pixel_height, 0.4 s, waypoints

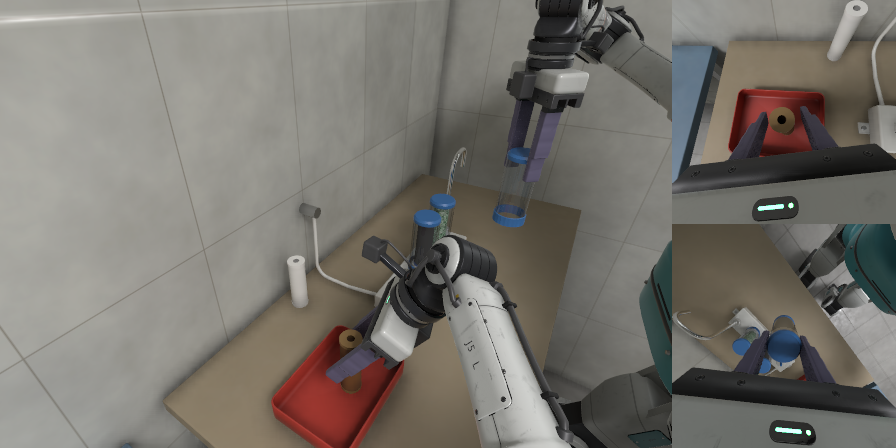R 322 263 602, 0 100 0, 11 0 -99, 54. L 2 479 380, -51 83 21, 38 0 93, 60. Base. Camera 549, -1 53 85, 100 2 0

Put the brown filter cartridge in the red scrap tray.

R521166286500500500491 L350349088
